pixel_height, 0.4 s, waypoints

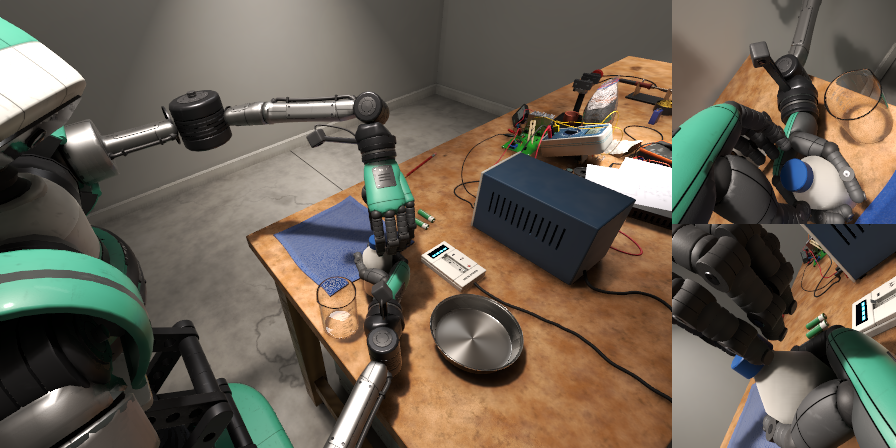R 22 520 523, -51 6 86, 86 0 51, 12, tips 15 24 122, 23 56 123, 5 46 121, -12 52 120, -27 68 109. L 40 451 490, -1 100 0, -15 -1 99, 51, tips 15 -14 124, 21 -80 126, 4 -79 125, -12 -80 122, -27 -81 109. Camera 594, -6 64 76, 100 9 0

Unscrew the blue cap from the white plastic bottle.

R368251074500500500488t501532490i497483493m499498498r500495498l498495499 L378241131500500500486t500494500i500509500m500508500r500508500l500509500
